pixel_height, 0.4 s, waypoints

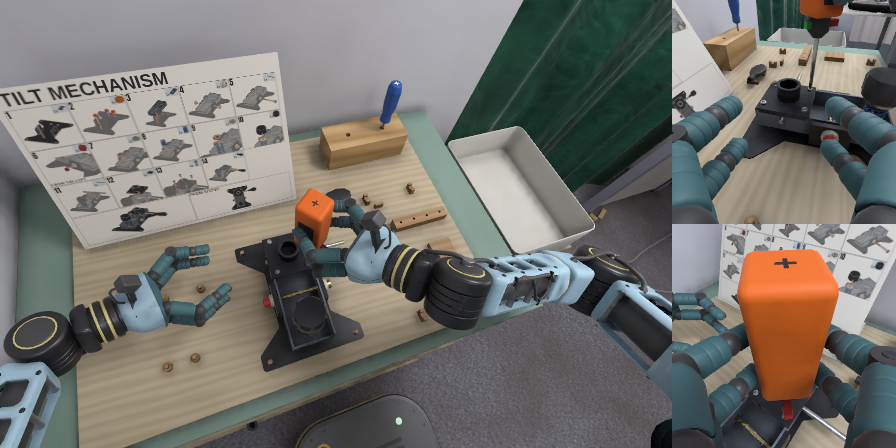R 18 476 250, -78 34 53, 56 -1 83, 35, tips 18 -25 129, 19 26 131, -19 27 131, -19 -24 130. L -142 567 203, 81 22 55, 56 1 -83, 59, tips 19 38 131, 19 -38 131, -19 -37 132, -19 38 131. Base. Camera 692, 9 87 48, 99 -11 0

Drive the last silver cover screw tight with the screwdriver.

R313226217500487500485t500523492i500463481m500461480r500533485 L210274125500500500501t500500500i500500500m500500500r500500501 B500500500
